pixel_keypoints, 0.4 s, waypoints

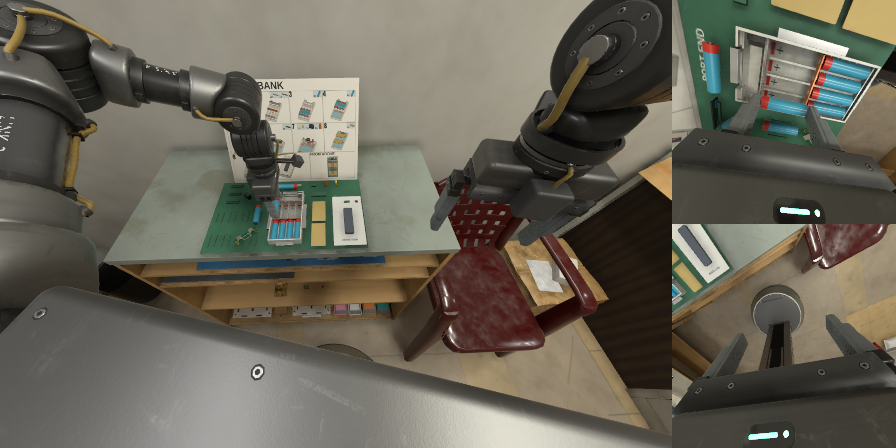R 203 5 314, 0 58 81, 98 17 -12, 110. L -175 -60 644, 0 58 81, 4 81 -58, 64. Base. Camera 1430, 0 -58 -81

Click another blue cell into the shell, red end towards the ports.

R709399500 L429425516438486518441457509 B500500500
